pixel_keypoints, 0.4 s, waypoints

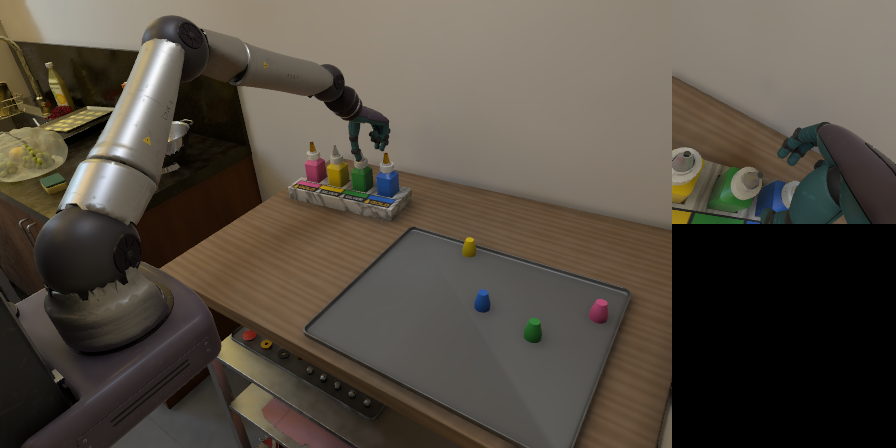R 83 -184 1178, 14 83 54, 74 -45 50, 58, tips 15 10 124, 24 83 125, 6 83 125, -10 40 66, -22 39 60. Base. Camera 627, -11 -84 -53

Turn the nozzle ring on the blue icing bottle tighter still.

R539315478539397469547374493t500500500i500500500m500500500l500500499 B500500500
